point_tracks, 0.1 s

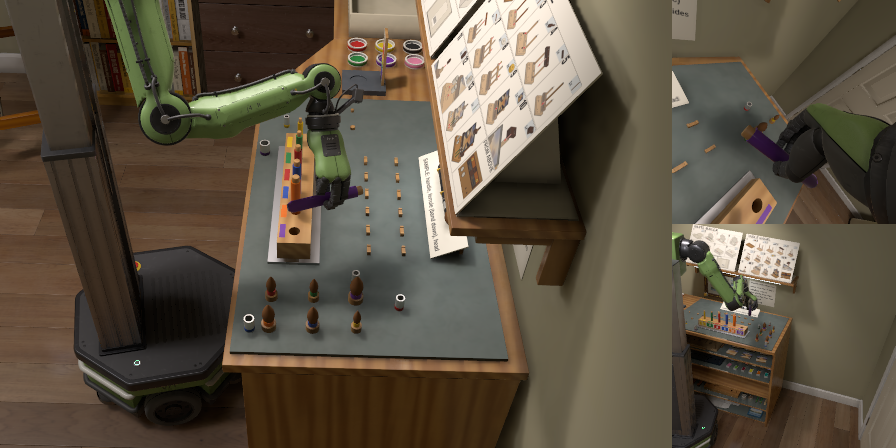R -13 -55 1417, -17 67 72, 32 73 -60, 17, tips 15 30 124, 24 63 125, 6 62 125, -10 42 56. Base. Camera 1972, 4 -71 -70
0: (338.9, 148.7, 1.331)
1: (325.1, 188.1, 1.428)
2: (331.2, 201.7, 1.406)
3: (0.015, 0.030, 0.124)
4: (0.024, 0.063, 0.125)
5: (0.006, 0.062, 0.125)
6: (-0.010, 0.042, 0.056)
base: (0.000, 0.000, 0.000)

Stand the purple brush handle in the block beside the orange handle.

0: (327.1, 149.1, 1.341)
1: (324.0, 190.3, 1.438)
2: (328.5, 198.1, 1.424)
3: (0.017, 0.047, 0.118)
4: (0.023, 0.055, 0.123)
5: (0.006, 0.054, 0.122)
